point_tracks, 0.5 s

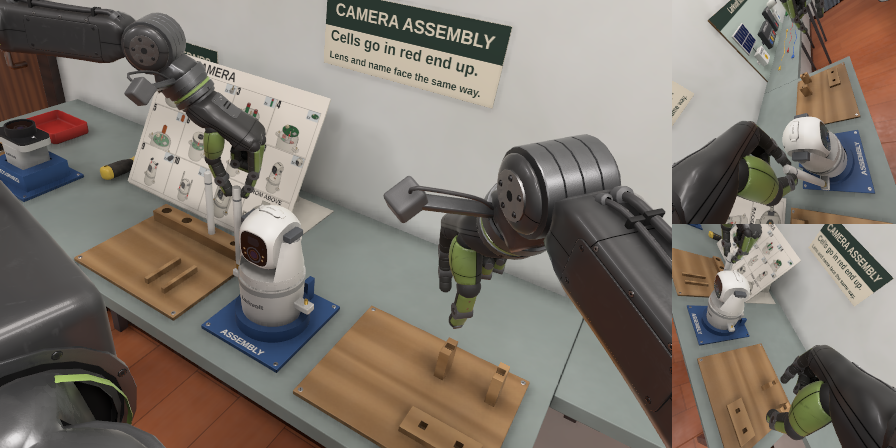R 123 78 570, -7 83 55, -3 -55 83, 24, tips 15 20 125, 15 74 126, 6 44 74, -10 41 66, -21 39 59. L -143 -52 783, -6 83 56, -99 -11 5, 1, tips 17 -35 124, 16 -57 125, 6 -45 63, -10 -43 56, -22 -42 51. Base. Camera 608, 7 -83 -55
0: (474.5, 199.5, 0.505)
1: (455.6, 310.8, 0.552)
2: (446.7, 283.0, 0.589)
3: (0.015, 0.020, 0.125)
4: (0.015, 0.074, 0.126)
5: (0.006, 0.044, 0.074)
6: (-0.010, 0.041, 0.066)
7: (-0.021, 0.039, 0.059)
10: (232.9, 109.6, 0.716)
11: (229.3, 186.8, 0.784)
12: (243.8, 188.3, 0.783)
13: (0.017, -0.035, 0.124)
14: (0.016, -0.057, 0.125)
15: (0.006, -0.045, 0.063)
16: (-0.010, -0.043, 0.056)
17: (-0.022, -0.042, 0.051)
base: (0.000, 0.000, 0.000)

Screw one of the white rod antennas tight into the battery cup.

0: (474.6, 199.3, 0.505)
1: (455.5, 310.4, 0.552)
2: (446.7, 282.8, 0.589)
4: (0.015, 0.075, 0.126)
5: (0.006, 0.044, 0.075)
10: (232.5, 110.9, 0.717)
11: (233.6, 185.8, 0.790)
12: (238.3, 192.2, 0.776)
13: (0.017, -0.046, 0.120)
14: (0.018, -0.045, 0.121)
